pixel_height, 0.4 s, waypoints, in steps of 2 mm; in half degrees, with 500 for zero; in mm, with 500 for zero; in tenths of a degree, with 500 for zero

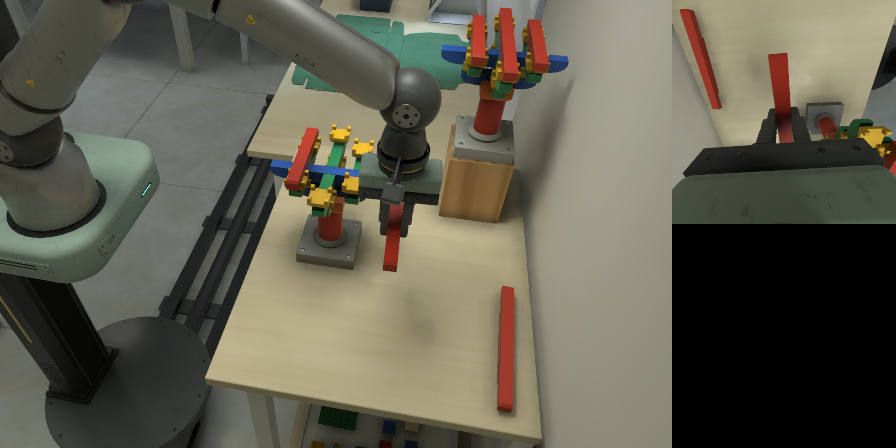R 94 575 578, 0 100 2, -99 0 15, 19. Base. Camera 1524, 1 70 71, 100 -1 0

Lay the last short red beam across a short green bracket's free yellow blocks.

R368141513498504500481 B500500500
